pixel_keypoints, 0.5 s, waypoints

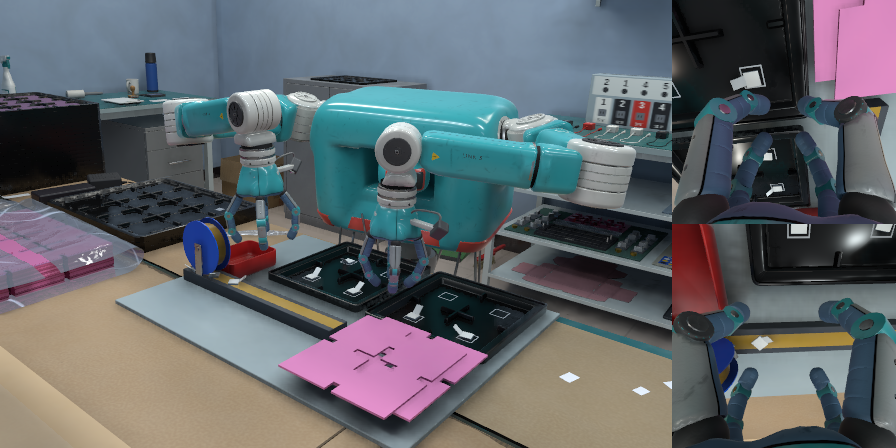R -125 18 1067, 4 95 31, 8 30 -95, 77, tips 0 -45 123, 46 0 124, 0 45 123, -45 0 123. L 90 88 976, -2 95 32, -5 31 -95, 36, tips 0 25 123, 25 0 123, 0 -25 123, -24 0 123. Base. Camera 1219, 2 -95 -31

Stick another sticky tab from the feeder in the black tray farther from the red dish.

R402465490409550490406581483t500499500i500500500m500500500r500500500 L559474500555592498554569502t500501500i501500500m500500500r499500500 B500500500
